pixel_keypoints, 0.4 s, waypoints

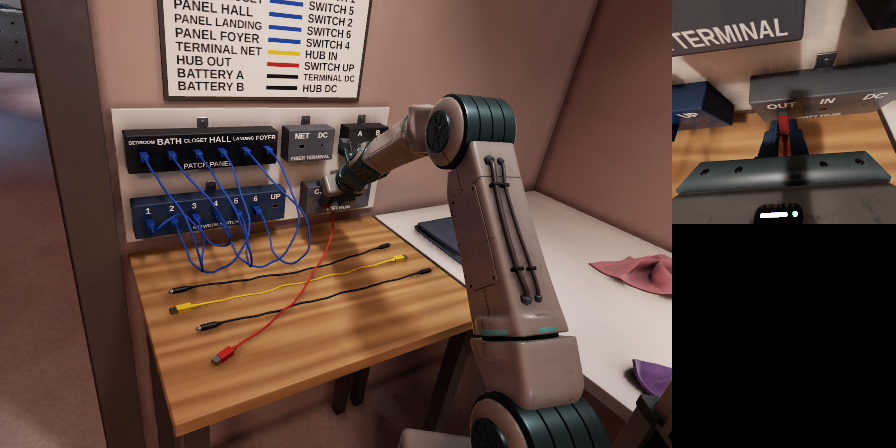R -26 -59 1103, -44 33 84, 86 -11 49, 14. Base. Camera 555, 11 -89 -45

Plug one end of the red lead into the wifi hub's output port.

R507434510483462512490462506 B500500500
